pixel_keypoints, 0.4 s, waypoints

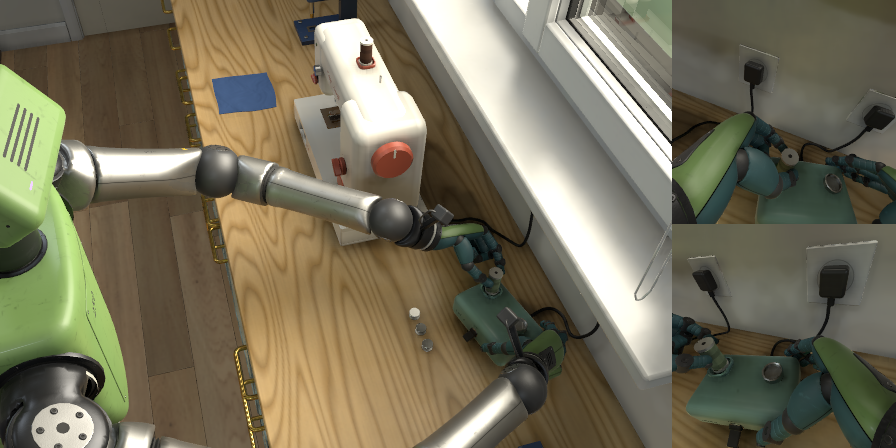R 317 198 1292, -25 -1 97, 94 -26 24, 96, tips 15 -14 122, 21 105 124, 4 106 124, -12 104 121, -28 101 104. L 279 91 1314, 57 81 15, -66 55 -50, 12, tips 15 -28 124, 15 -66 125, 6 -45 62, -10 -43 56, -22 -41 51. Camera 1144, 0 -66 -75

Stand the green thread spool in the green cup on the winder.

R715685500652681501707654500t499507502i499498501m500500500r500497501l500501500 L618483491646579487663552495t500517500i500483501m500502508r500502506l500501505
